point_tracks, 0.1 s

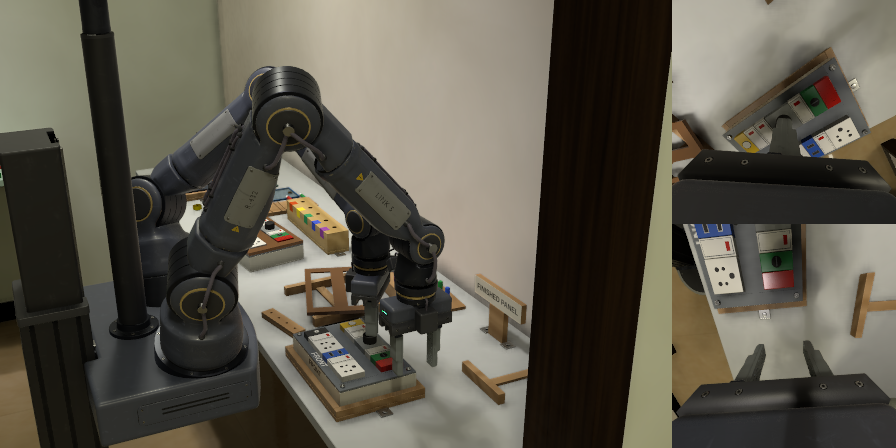R 132 231 1351, 2 93 36, 91 -17 37, 54. L 66 194 1504, 3 93 37, -28 36 -89, 0. Base. Camera 1576, -2 -93 -36
0: (414.8, 296.7, 1.308)
1: (394.3, 366.6, 1.338)
2: (433.3, 356.4, 1.365)
10: (370.1, 268.7, 1.460)
11: (369.5, 330.1, 1.495)
12: (372.1, 325.0, 1.512)
base: (0.000, 0.000, 0.000)

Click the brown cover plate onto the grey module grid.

0: (414.7, 297.1, 1.308)
1: (394.2, 367.0, 1.338)
2: (433.2, 356.8, 1.365)
10: (369.7, 269.6, 1.461)
11: (368.8, 331.7, 1.493)
12: (372.1, 325.3, 1.515)
